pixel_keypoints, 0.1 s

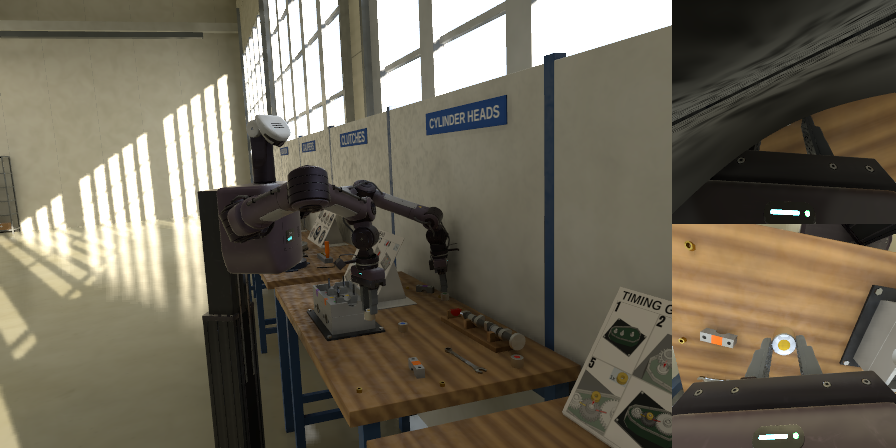R 97 242 1390, 6 99 13, -49 -8 87, 30. L 428 249 1903, 17 98 11, -25 15 -96, 46. Base. Camera 579, -6 -99 -13

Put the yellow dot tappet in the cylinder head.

R530563500536626503529621497 L602553501606601501607594501 B500500500
